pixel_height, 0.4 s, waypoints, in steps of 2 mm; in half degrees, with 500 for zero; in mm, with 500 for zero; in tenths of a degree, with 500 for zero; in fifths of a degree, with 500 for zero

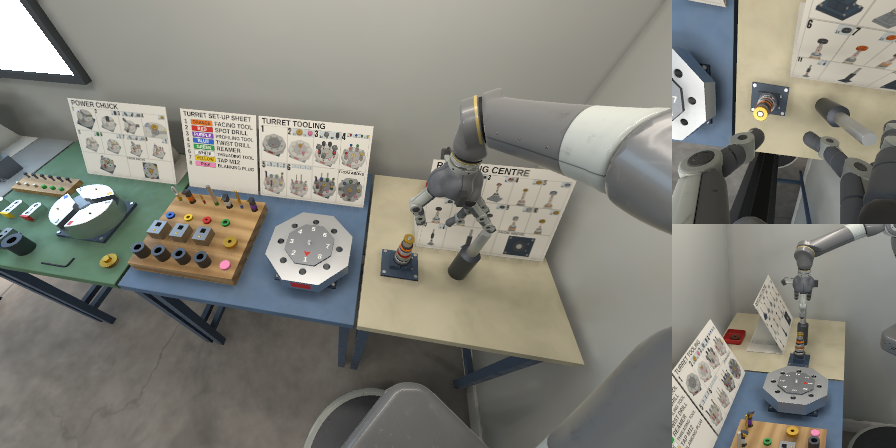R 260 532 431, 0 100 0, 100 0 -6, 52, tips 0 -39 176, 30 124 157, 0 36 178, -30 123 158. Base. Head 46 52. Camera 1637, 0 79 61, 100 0 0

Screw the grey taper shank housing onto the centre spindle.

R449218556500415500501t500500500i500500500m500500500r500503497 B500500500
